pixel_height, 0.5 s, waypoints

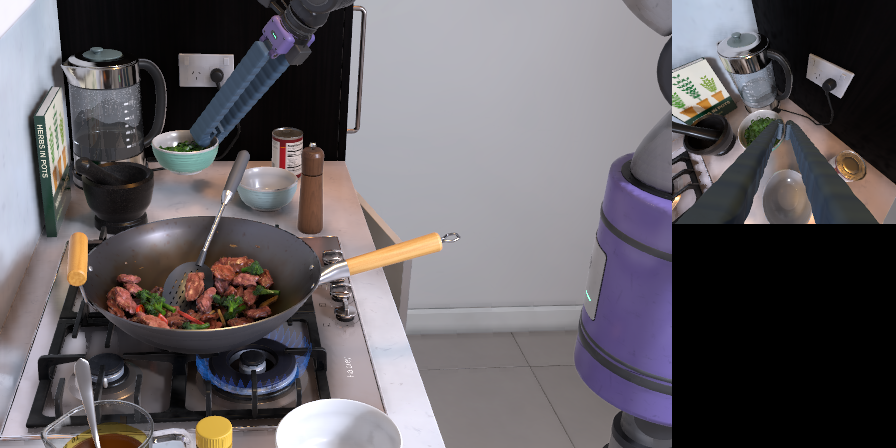R -224 586 1632, -55 77 32, 63 14 76, 3. Camera 702, 2 43 90, 100 -5 0

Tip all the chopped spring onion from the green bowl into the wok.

R208097198499499501497
